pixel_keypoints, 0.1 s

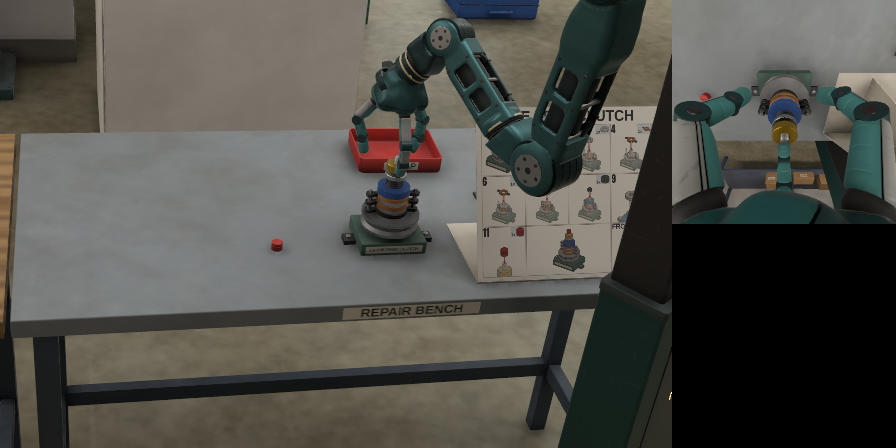R 99 -126 1971, -10 85 52, 95 24 -22, 89, tips 0 -51 152, 44 25 152, -50 29 152. Base. Camera 1087, 9 -84 -53

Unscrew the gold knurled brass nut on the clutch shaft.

R565304496529386496583406497t500502500i498499500m508495500 B500500500
